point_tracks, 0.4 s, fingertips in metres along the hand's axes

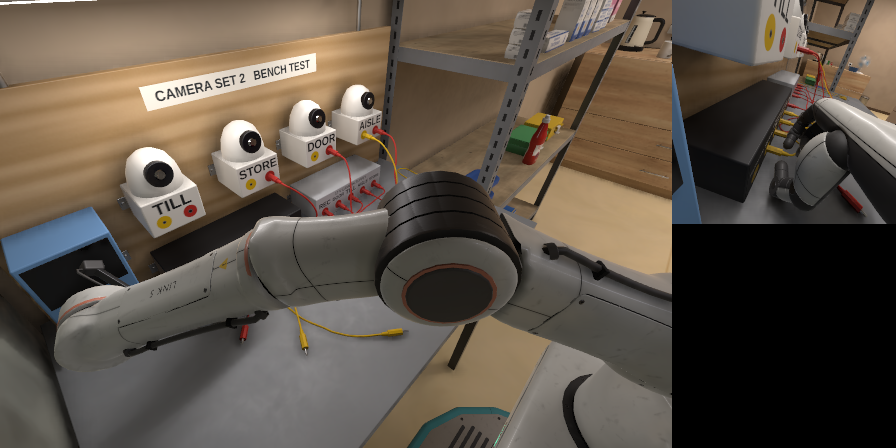R -239 134 680, -11 40 91, 70 -62 35, 11, tips 24 43 155, 25 91 156, 9 61 99, -14 57 91, -30 55 82. Base. Camera 1344, 0 -78 -63
0: (209.4, 271.0, 0.571)
1: (217.6, 290.5, 0.675)
2: (229.7, 280.5, 0.686)
3 thumb: (0.024, 0.043, 0.155)
4 index: (0.025, 0.091, 0.156)
5 middle: (0.009, 0.061, 0.099)
6 ring: (-0.014, 0.057, 0.091)
7 little: (-0.030, 0.055, 0.082)
base: (0.000, 0.000, 0.000)

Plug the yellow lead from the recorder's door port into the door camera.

0: (219.7, 272.3, 0.535)
1: (224.5, 298.1, 0.633)
2: (237.5, 282.4, 0.650)
3 thumb: (0.024, 0.038, 0.155)
4 index: (0.024, 0.096, 0.156)
5 middle: (0.008, 0.062, 0.105)
6 ring: (-0.014, 0.057, 0.094)
7 little: (-0.030, 0.055, 0.085)
